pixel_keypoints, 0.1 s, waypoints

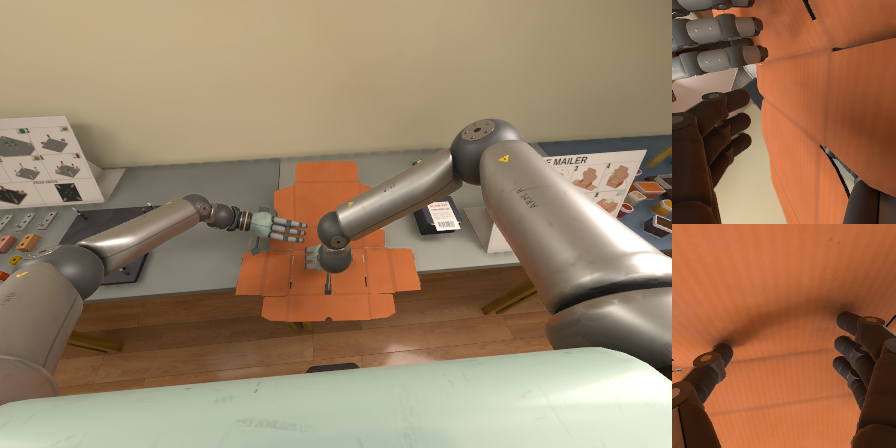R -28 108 769, -11 16 98, -99 -1 -11, 93, tips 0 -57 144, 23 54 147, 0 54 147, -23 54 146. L -122 23 785, 92 19 35, -34 -9 94, 59, tips 0 39 145, 23 -38 147, 0 -38 147, -23 -38 147. Base. Head -5 54. Camera 713, 0 -58 -81

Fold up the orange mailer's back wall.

R494551513507552510474553511t500504502i500501501m500500500r500499500 L420513456458512456460534492t500494500i500501500m500501500r500501500 B499500500 E497499
